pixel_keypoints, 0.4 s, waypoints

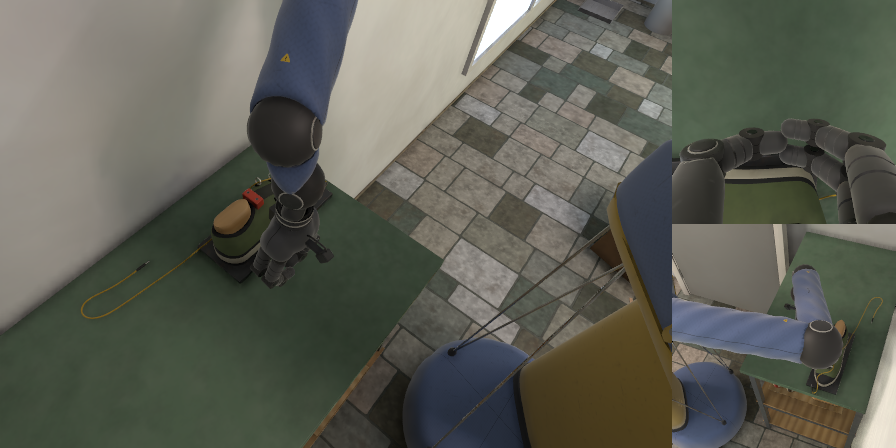R -96 83 805, -16 54 83, -68 55 -49, 0, tips 0 -8 158, 15 6 160, -15 6 160. Base. Camera 792, 5 -54 -84

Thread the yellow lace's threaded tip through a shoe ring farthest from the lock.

R476511603469551589463558590t500501499i500499500m500499499 B500500500
